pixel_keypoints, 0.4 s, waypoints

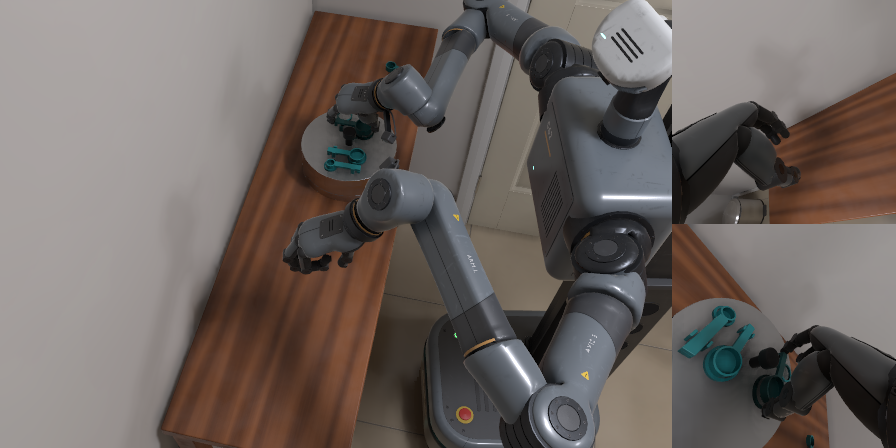R 39 -223 1487, 7 24 97, -94 -30 14, 53, tips 17 0 124, 28 94 125, 6 45 64, -14 43 57. L -21 59 1110, 0 57 82, 100 1 0, 47, tips 17 -15 123, 26 -78 124, 6 -78 124, -13 -41 66. Base. Camera 1209, 0 -56 -83

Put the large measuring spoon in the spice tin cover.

R514315505529354505504343504t501511501i499489501m500500501r500500500 L485488500t500500500i500500500m500500500r500500500 B500500500
